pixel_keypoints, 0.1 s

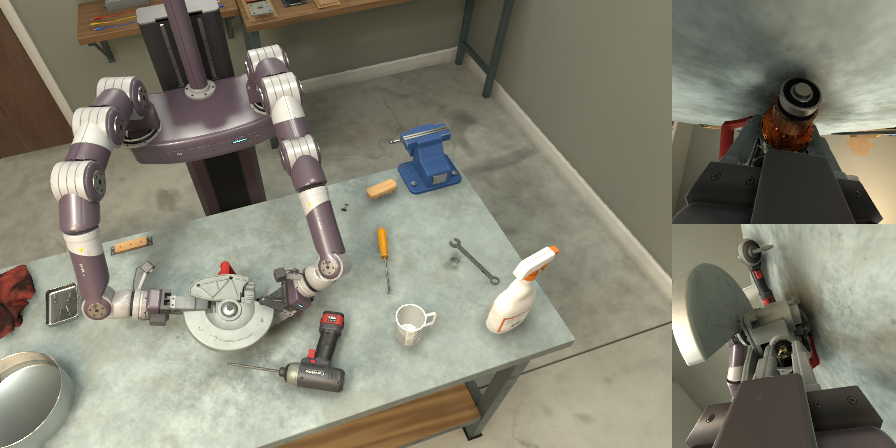R -318 196 1165, 95 9 30, -30 44 85, 24. L -169 213 1209, -74 54 40, 12 70 -70, 62. Base. Camera 2007, -3 -62 -78

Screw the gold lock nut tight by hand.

R313618500368612505366631495 L466592500432644503431609497 B500500500
